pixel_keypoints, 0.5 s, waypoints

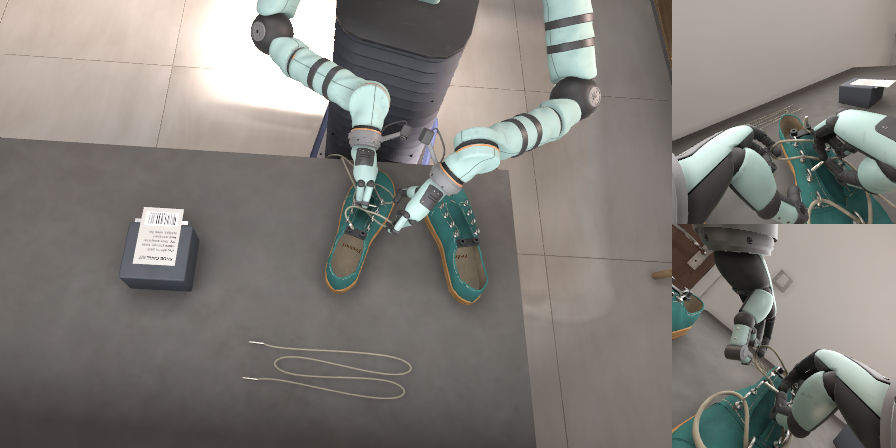R 56 -34 1033, -5 85 53, -15 52 -84, 0, tips 14 32 90, 16 42 92, 5 38 53. L 104 -22 1021, -59 17 79, 31 -85 42, 27, tips 12 -13 91, 13 -68 91, 5 -36 62. Base. Camera 1014, 6 -39 -92

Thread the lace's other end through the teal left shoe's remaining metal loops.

R532389500528468502527478498t501507496i502493495m500500500 L598464493555466495548500492t500504500i500498500m500500500 B500500500
